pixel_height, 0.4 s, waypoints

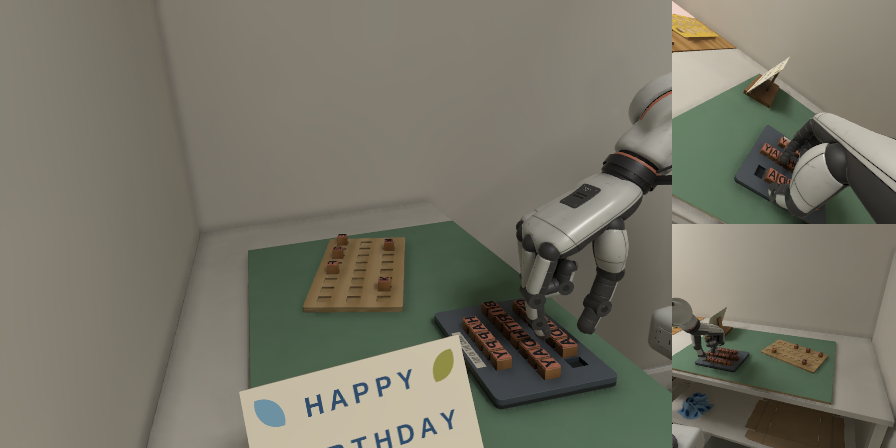R 268 361 555, -5 100 -4, -99 -5 -15, 23, tips 22 35 176, 22 97 178, 9 63 96, -14 58 85, -31 58 77. Base. Camera 431, -3 34 94, 100 9 0

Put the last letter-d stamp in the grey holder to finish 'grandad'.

R468274088502512499501t499498500i500501500m499499509r500499508l501498507
